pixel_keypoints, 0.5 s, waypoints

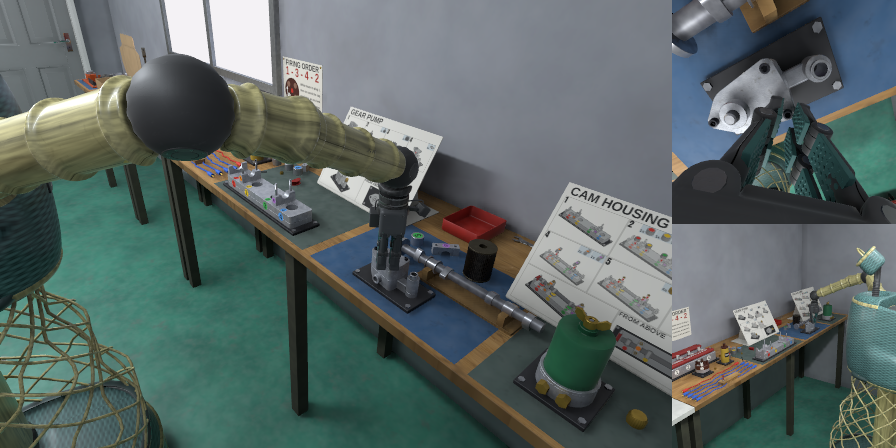R 120 83 969, -2 87 50, -6 50 -86, 14. Base. Camera 641, 2 -87 -49

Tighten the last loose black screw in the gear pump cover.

R555483503553546502548556504 B500500500
